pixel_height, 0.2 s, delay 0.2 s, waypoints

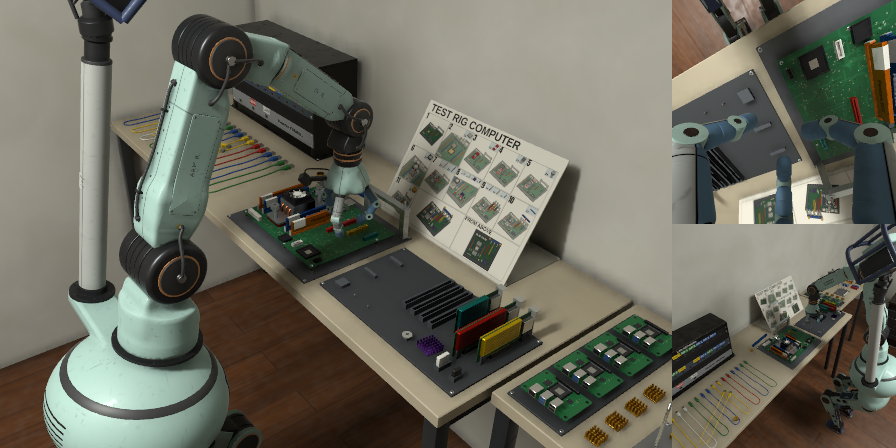R 25 780 1277, -1 100 0, 33 0 94, 50, tips 0 -41 142, 25 14 133, -25 15 133. Base. Camera 891, 0 52 85, 100 0 0

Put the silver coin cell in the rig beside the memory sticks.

R360237110499500500481t500516490i494496499m507496500 B500500500
